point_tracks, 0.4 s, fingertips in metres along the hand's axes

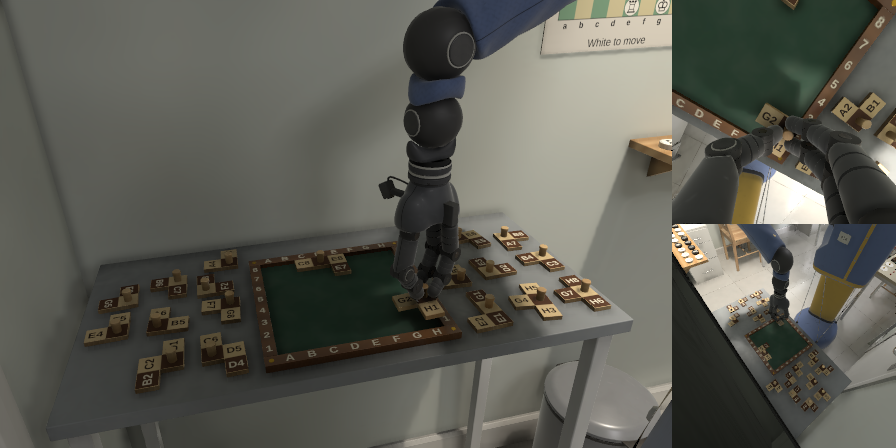R 135 94 810, 2 89 46, 74 -32 59, 1, tips 0 -12 177, 15 11 179, -15 11 179. Camera 514, -2 -89 -45
0: (425.5, 214.4, 0.755)
1: (416.6, 285.8, 0.803)
2: (425.2, 280.6, 0.816)
3 thumb: (0.000, -0.012, 0.177)
4 index: (0.015, 0.011, 0.179)
5 middle: (-0.015, 0.011, 0.179)

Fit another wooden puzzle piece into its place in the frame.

0: (425.9, 221.1, 0.758)
1: (416.8, 291.7, 0.807)
2: (424.9, 286.7, 0.819)
3 thumb: (0.000, -0.009, 0.176)
4 index: (0.015, 0.008, 0.178)
5 middle: (-0.015, 0.009, 0.178)
